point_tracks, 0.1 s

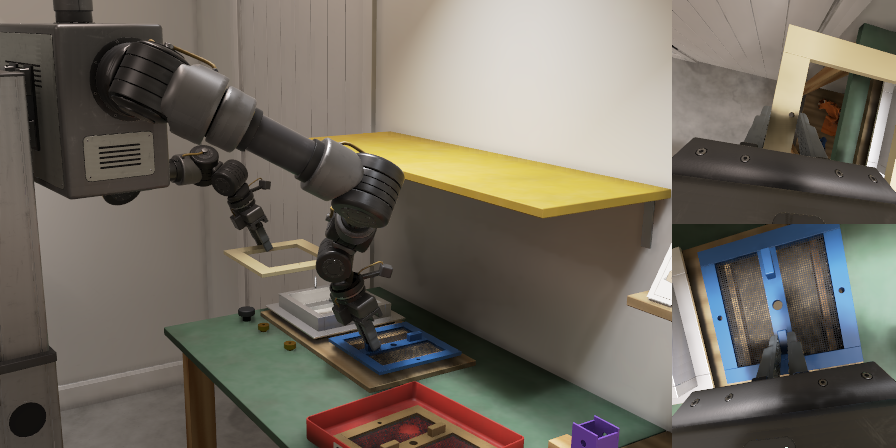R 73 241 1701, 36 84 42, 50 20 -84, 11. L -190 53 2189, 38 82 44, 51 22 -84, 36. Base. Camera 1456, 0 -97 -24
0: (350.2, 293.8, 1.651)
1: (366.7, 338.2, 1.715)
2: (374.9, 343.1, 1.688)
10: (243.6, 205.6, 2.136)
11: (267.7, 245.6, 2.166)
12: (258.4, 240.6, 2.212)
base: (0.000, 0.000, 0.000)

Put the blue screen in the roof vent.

0: (349.3, 288.2, 1.650)
1: (367.3, 333.6, 1.709)
2: (372.6, 336.7, 1.692)
10: (243.4, 205.4, 2.136)
11: (264.6, 243.8, 2.180)
12: (261.3, 242.0, 2.197)
